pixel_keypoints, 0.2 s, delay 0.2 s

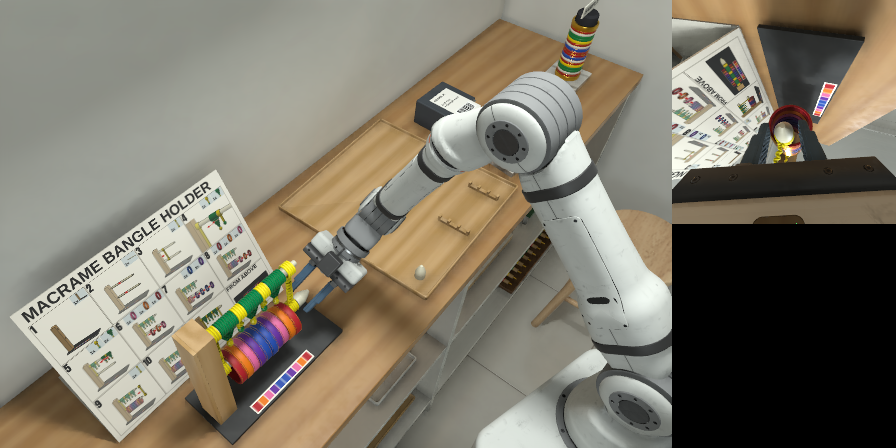R -64 136 1061, -66 71 25, 70 70 -14, 36. Base. Camera 1015, 0 -65 -76

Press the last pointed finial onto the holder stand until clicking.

R527519486475569497496601500 B500500500
